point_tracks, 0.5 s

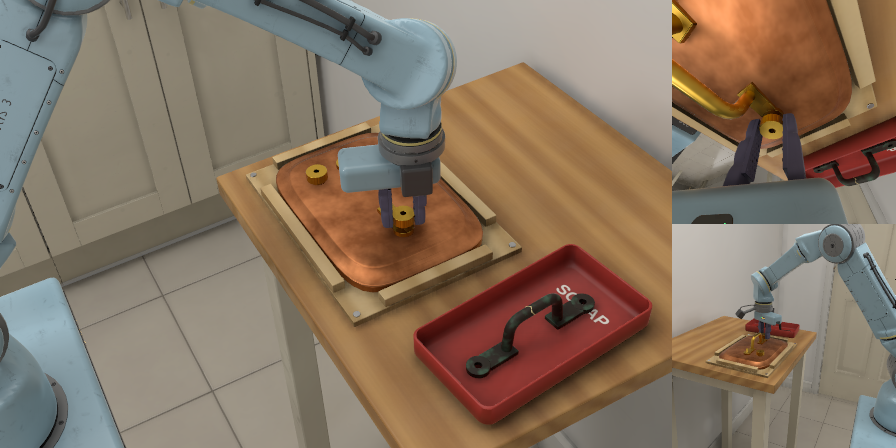R 87 -13 990, 8 74 66, 99 -10 -1, 24. Camera 709, -8 -74 -67
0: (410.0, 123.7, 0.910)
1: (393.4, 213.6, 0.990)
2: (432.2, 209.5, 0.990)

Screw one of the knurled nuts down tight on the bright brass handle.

0: (402.6, 131.9, 0.902)
1: (398.7, 211.2, 0.994)
2: (414.6, 228.7, 0.970)
